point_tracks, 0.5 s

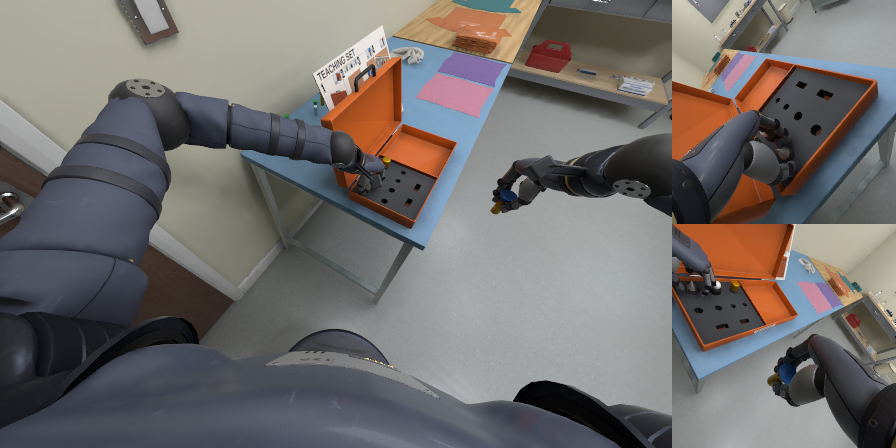R 360 -49 480, 0 54 84, 7 -84 54, 10, tips 15 32 125, 24 57 126, 6 56 125, -10 43 56, -22 42 51. L 97 -108 670, 1 50 87, -78 55 -31, 27, tips 15 -26 125, 24 -68 126, 7 -68 125, -10 -41 65, -21 -39 58. Base. Head 9 57. Camera 550, 0 -54 -84
0: (547.5, 155.8, 0.379)
1: (505.2, 205.8, 0.472)
2: (500.5, 194.9, 0.488)
3: (0.015, 0.032, 0.125)
4: (0.024, 0.057, 0.126)
5: (0.006, 0.056, 0.125)
6: (-0.010, 0.043, 0.056)
7: (-0.022, 0.042, 0.051)
10: (373.2, 156.7, 0.566)
11: (361.8, 190.8, 0.663)
12: (373.2, 183.0, 0.678)
13: (0.015, -0.026, 0.125)
14: (0.024, -0.068, 0.126)
15: (0.007, -0.068, 0.125)
16: (-0.010, -0.041, 0.065)
17: (-0.021, -0.039, 0.058)
base: (0.000, 0.000, 0.000)
head: (0.150, 1.001)

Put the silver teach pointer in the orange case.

0: (547.6, 155.7, 0.379)
1: (504.5, 203.9, 0.474)
2: (501.3, 196.6, 0.485)
3: (0.017, 0.042, 0.122)
4: (0.022, 0.048, 0.123)
5: (0.006, 0.054, 0.124)
7: (-0.021, 0.041, 0.051)
10: (374.9, 147.3, 0.542)
11: (362.7, 184.2, 0.639)
12: (374.7, 176.2, 0.653)
16: (-0.010, -0.040, 0.066)
17: (-0.021, -0.039, 0.059)
